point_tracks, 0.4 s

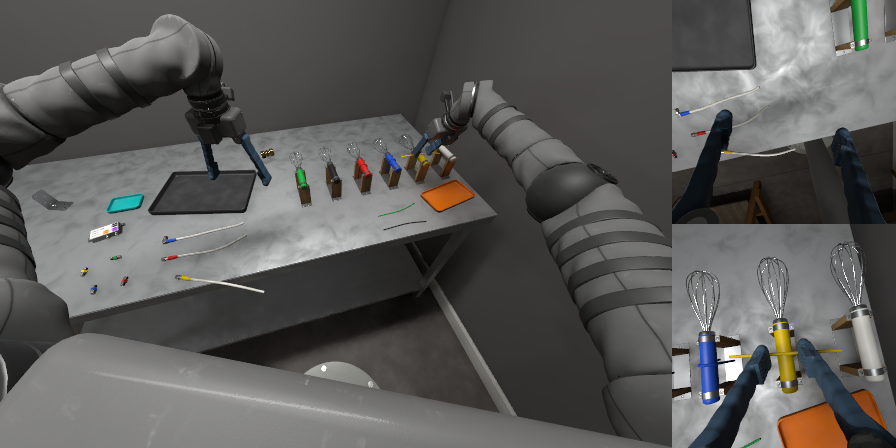R 311 -260 798, -13 18 98, 96 -20 17, 35. L -239 -119 559, 0 63 78, 99 13 -10, 124. Camera 571, 0 -63 -78
0: (442.3, 130.3, 0.681)
1: (415.3, 151.1, 0.793)
2: (429.1, 148.8, 0.802)
10: (219.8, 129.6, 0.466)
11: (266.7, 178.3, 0.552)
12: (212.2, 172.3, 0.567)

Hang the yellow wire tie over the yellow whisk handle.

0: (437.9, 141.6, 0.710)
1: (413.7, 159.8, 0.823)
2: (424.4, 157.9, 0.831)
10: (219.8, 129.6, 0.466)
11: (266.7, 178.3, 0.552)
12: (212.2, 172.3, 0.566)
